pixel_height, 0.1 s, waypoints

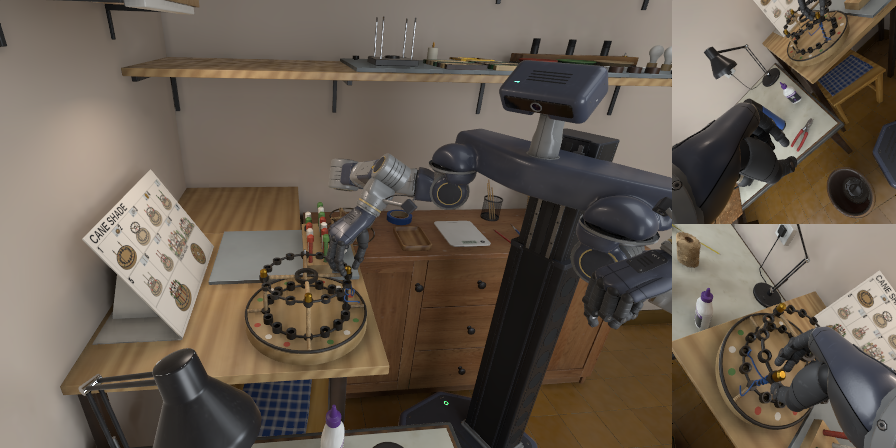R 43 490 774, 0 100 0, -85 0 -53, 23, tips 15 28 124, 24 66 125, 6 65 125, -10 42 59, -22 41 54. L 447 408 503, 0 100 1, 100 0 -6, 7, tips 15 -31 125, 15 -62 125, 6 -44 74, -10 -41 66, -21 -39 59. Base. Camera 639, 1 44 90, 100 -3 0

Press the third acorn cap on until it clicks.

R347261161500501499501t500500500i500501500m500501501r500499505l500499505 L603319231500500500501t500500500i499500500m500500500r500500500l500500500 B500500500
